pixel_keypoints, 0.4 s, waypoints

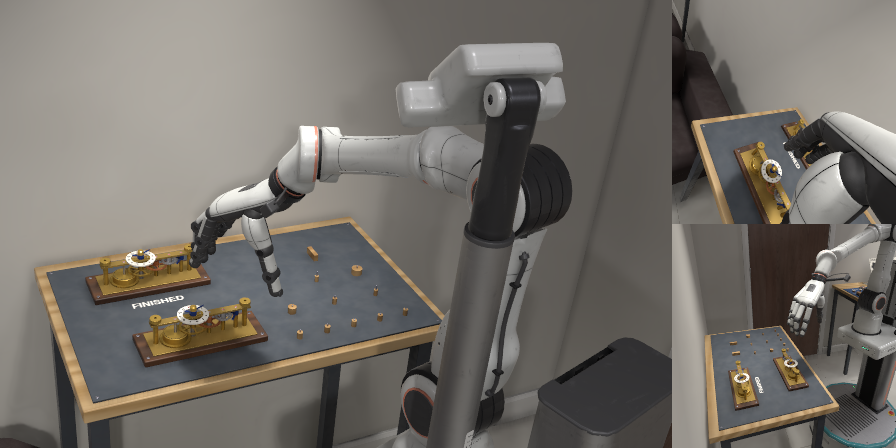R -175 83 1565, -8 87 48, -87 -30 40, 136, tips 21 -16 175, 30 148 177, 6 149 178, -18 150 173, -40 147 146. Base. Camera 1067, 8 -87 -49

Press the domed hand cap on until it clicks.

done
